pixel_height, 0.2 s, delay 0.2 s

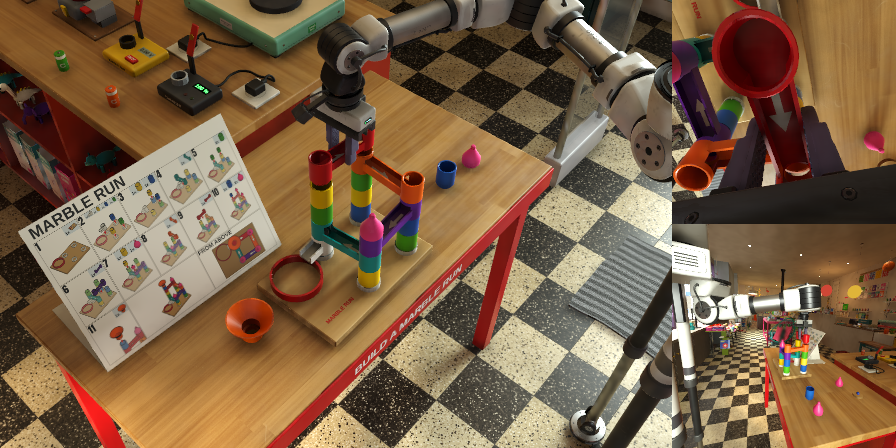R 9 894 977, 0 100 1, -76 -1 65, 30. Base. Camera 1145, 0 74 67, 100 0 0

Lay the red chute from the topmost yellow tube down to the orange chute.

R341156238500500500471 B500500500
